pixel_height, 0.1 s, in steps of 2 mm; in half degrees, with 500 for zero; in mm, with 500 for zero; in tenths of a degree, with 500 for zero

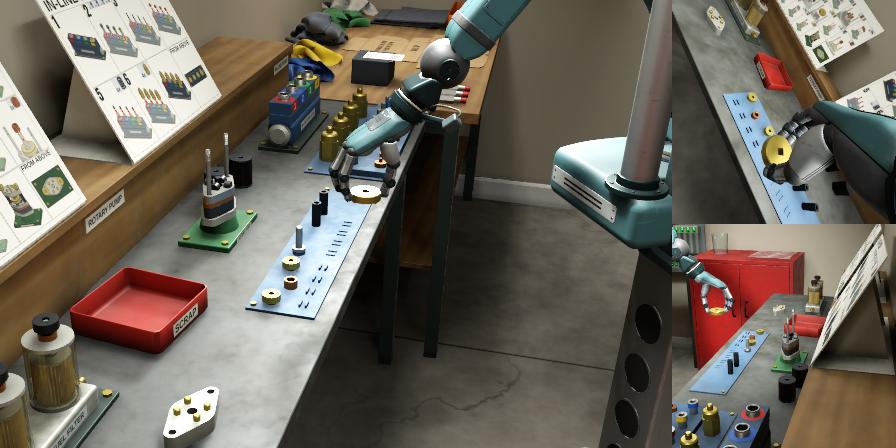R 66 525 1254, -2 100 10, -98 0 -21, 44, tips 15 17 124, 21 76 125, 4 76 126. Base. Camera 1472, 1 42 91, 100 -3 0

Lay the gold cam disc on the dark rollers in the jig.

R337176480500505500485t502527493i499482496m500489498 B500500500
